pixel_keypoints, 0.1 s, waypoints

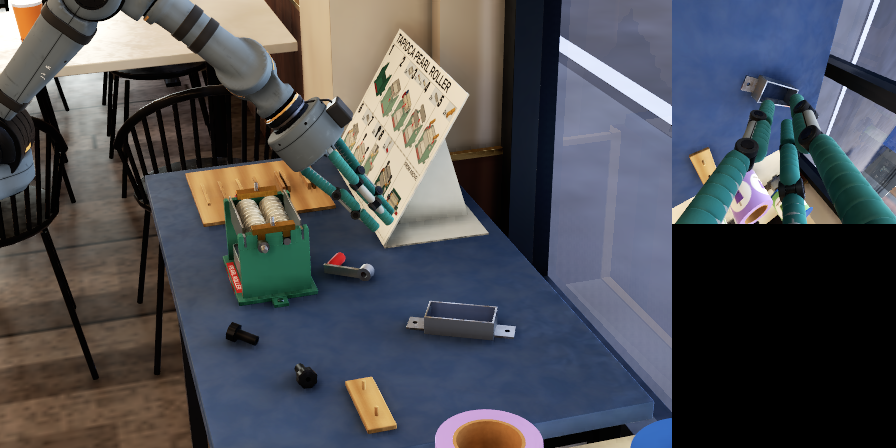R 67 -12 1676, 66 70 27, 43 -65 63, 22. Base. Camera 880, -4 -90 -43

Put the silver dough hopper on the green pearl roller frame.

R531455486581555480588531484 B500500500
